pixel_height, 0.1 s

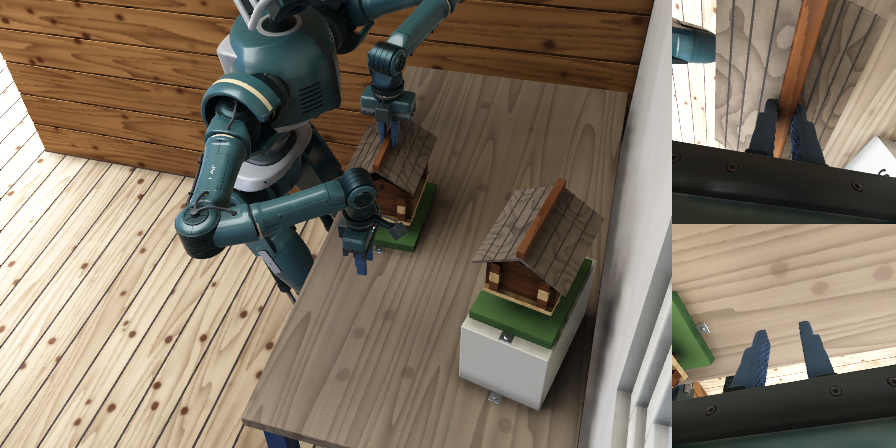R -42 1200 1067, 0 100 0, -32 0 -95, 31. L 25 1114 1355, -1 100 0, 94 1 -34, 15. Base. Camera 1359, -6 71 70, 100 8 0

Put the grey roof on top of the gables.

R364261159 L389138243500500500485 B500500500
